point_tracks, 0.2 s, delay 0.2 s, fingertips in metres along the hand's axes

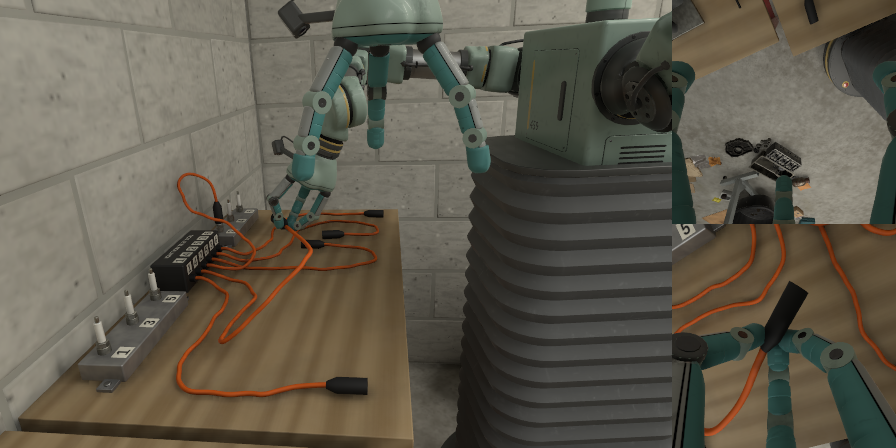R -82 0 844, -39 84 37, 82 13 55, 7, tips 0 -24 144, 5 -1 146, -3 -4 145. L 44 -65 406, 4 94 34, -2 -34 94, 142, tips 0 82 147, 71 -41 147, -71 -41 147. Base. Camera 425, -4 -94 -34
0: (314.7, 166.0, 0.799)
1: (284.5, 222.2, 0.837)
2: (297.2, 224.1, 0.852)
3 thumb: (0.000, -0.024, 0.144)
4 index: (0.005, -0.001, 0.146)
5 middle: (-0.003, -0.004, 0.145)
10: (383.2, 2.7, 0.365)
11: (374.8, 135.7, 0.482)
12: (397.3, 171.4, 0.330)
13 thumb: (0.000, 0.082, 0.147)
14 index: (0.071, -0.041, 0.147)
15 middle: (-0.071, -0.041, 0.147)
base: (0.000, 0.000, 0.000)

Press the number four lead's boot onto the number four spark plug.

0: (317.4, 162.4, 0.906)
1: (268.2, 189.2, 0.949)
2: (286.3, 212.3, 0.940)
3 thumb: (0.000, 0.006, 0.127)
4 index: (-0.036, -0.021, 0.100)
5 middle: (0.036, -0.021, 0.101)
10: (383.8, 2.8, 0.364)
11: (375.1, 136.0, 0.481)
12: (397.7, 172.0, 0.329)
